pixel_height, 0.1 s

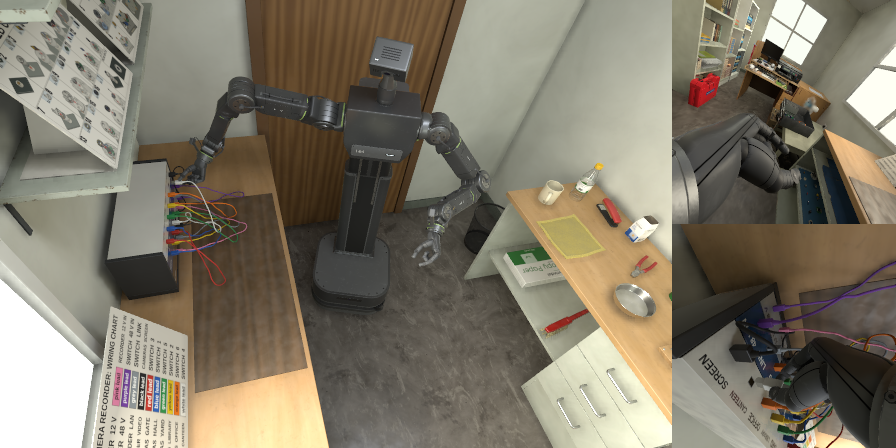R -523 1090 1109, -61 0 -79, 5 100 -3, 2, tips 14 28 104, 14 48 106, 6 38 52, -9 36 47, -18 35 43. L 371 1080 777, -79 37 -49, -56 -11 82, 13, tips 13 -21 104, 13 -57 105, 5 -36 63, -8 -34 55, -18 -33 50. Base. Camera 1282, 6 76 65, 100 -8 0

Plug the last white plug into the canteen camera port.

R181180192499498501498t501510497i502488495m500500500r500499500l500500500 L417259202500500500501i500500500m500499499r500500500l500500499 B500500500
